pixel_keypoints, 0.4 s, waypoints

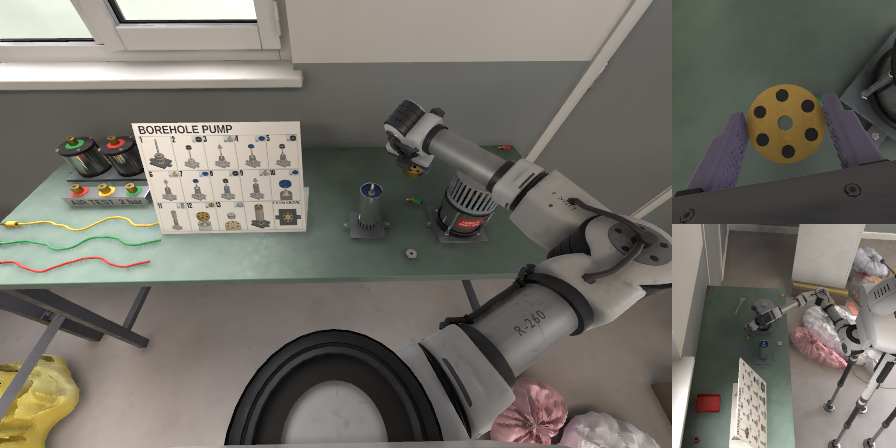R 218 -164 699, 37 15 92, 78 48 -39, 58. Base. Camera 596, 0 -63 -78

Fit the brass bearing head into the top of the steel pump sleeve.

R540401281532422322559435332 B500500500
